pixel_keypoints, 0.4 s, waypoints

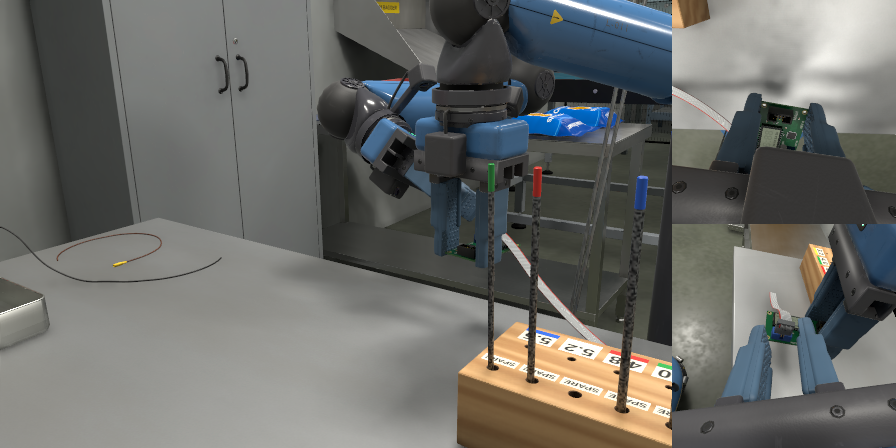R 134 -24 642, 54 56 -63, -64 -21 -74, 26. L 127 22 584, 4 96 29, -66 -19 73, 39. Camera 287, -4 -96 -29

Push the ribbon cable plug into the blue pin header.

R548419524625506520606454503 L632347500620529476638536525
